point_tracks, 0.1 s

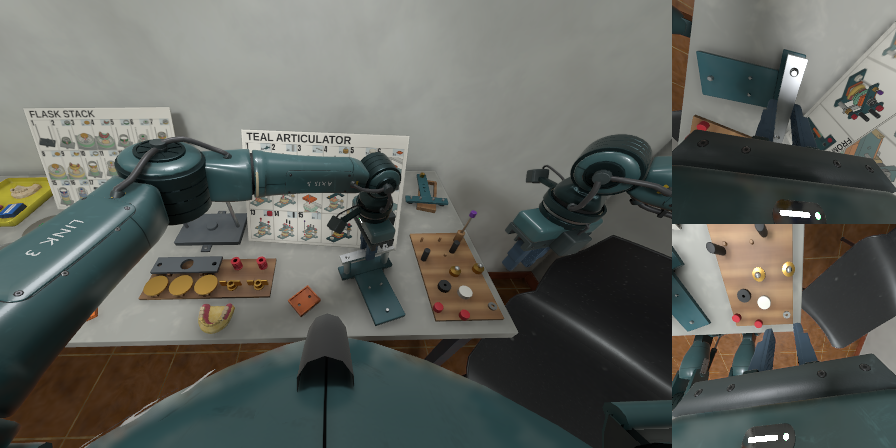R 343 69 458, 0 69 73, 98 -15 14, 27. L 73 61 567, 1 69 72, -31 -69 66, 20. Base. Head -2 47. Camera 533, 0 -69 -73
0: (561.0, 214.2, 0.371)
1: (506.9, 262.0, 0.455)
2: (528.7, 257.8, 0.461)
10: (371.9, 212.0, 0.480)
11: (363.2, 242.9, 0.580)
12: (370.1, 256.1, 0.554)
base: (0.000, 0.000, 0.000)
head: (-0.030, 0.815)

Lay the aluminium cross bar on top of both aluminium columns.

0: (561.1, 214.1, 0.371)
1: (507.0, 262.0, 0.455)
2: (528.7, 257.8, 0.461)
10: (371.6, 213.8, 0.484)
11: (364.7, 247.4, 0.577)
12: (368.1, 254.0, 0.564)
